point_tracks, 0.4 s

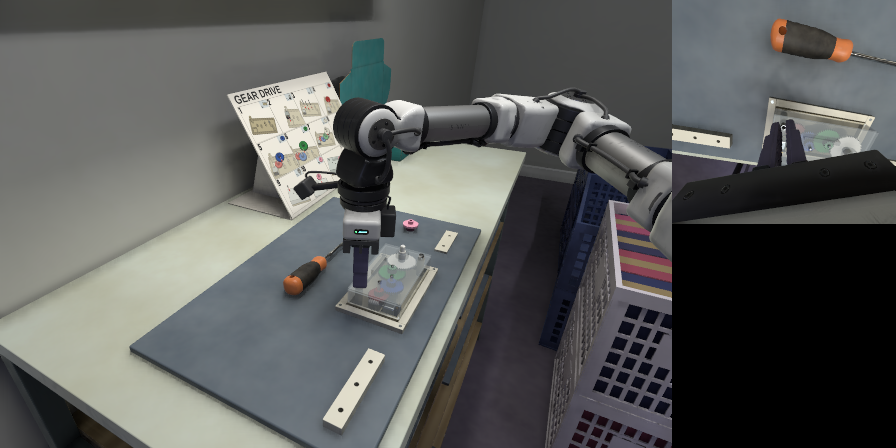R 37 79 601, 0 89 46, 9 -46 88, 8. Camera 418, 0 -88 -47
0: (362.1, 202.6, 0.545)
1: (359.0, 280.7, 0.589)
2: (359.7, 270.1, 0.613)

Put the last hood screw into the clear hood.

0: (361.8, 202.5, 0.546)
1: (353.6, 277.5, 0.596)
2: (364.7, 273.3, 0.606)
